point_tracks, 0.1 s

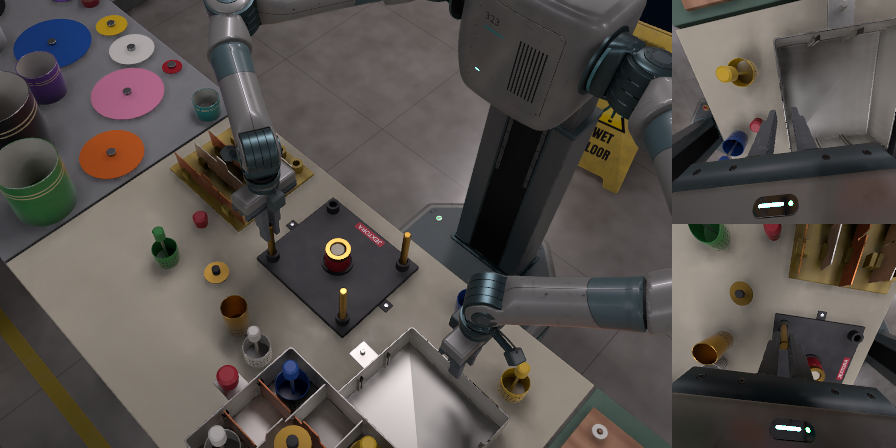R -141 15 1442, 0 57 82, 71 -58 41, 15. L 238 265 1281, -1 57 82, -74 56 -39, 27. Base. Camera 2111, 1 -57 -82
0: (264.2, 195.9, 1.343)
1: (262.6, 234.9, 1.435)
2: (274.9, 225.4, 1.449)
10: (472.0, 336.1, 1.183)
11: (452.8, 371.4, 1.272)
12: (469.2, 355.7, 1.290)
base: (0.000, 0.000, 0.000)

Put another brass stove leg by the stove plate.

0: (264.1, 195.2, 1.344)
1: (259.2, 236.8, 1.432)
2: (277.8, 222.3, 1.453)
10: (472.0, 336.1, 1.182)
11: (452.8, 371.4, 1.272)
12: (469.2, 355.7, 1.290)
